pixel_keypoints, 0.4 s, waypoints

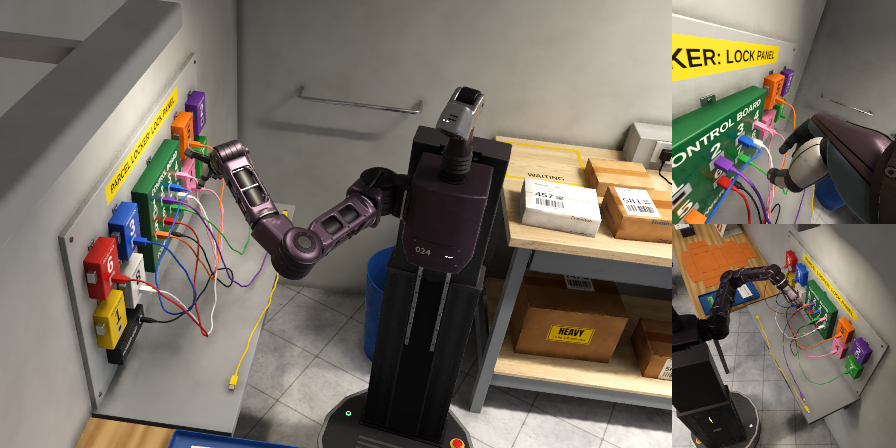R -323 -105 1673, -51 62 60, 8 -65 75, 12, tips 13 22 104, 13 57 105, 5 36 62, -8 34 56, -18 33 50. Base. Camera 2152, 8 -80 -59

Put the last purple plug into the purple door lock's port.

R403410527395462542394443539t500500500i500501500m500500500r500500500l501500499
